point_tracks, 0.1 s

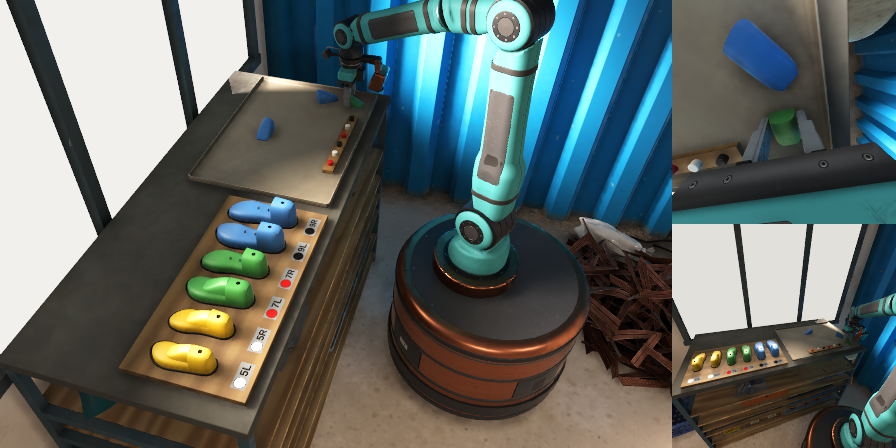R 43 -396 1851, -1 72 69, 31 -66 69, 35. Camera 1025, 1 -72 -70
0: (349.5, 63.6, 1.768)
1: (345.9, 102.6, 1.832)
2: (351.0, 93.6, 1.870)

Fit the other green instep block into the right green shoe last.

0: (349.1, 61.2, 1.757)
1: (346.2, 99.3, 1.827)
2: (349.8, 92.8, 1.854)
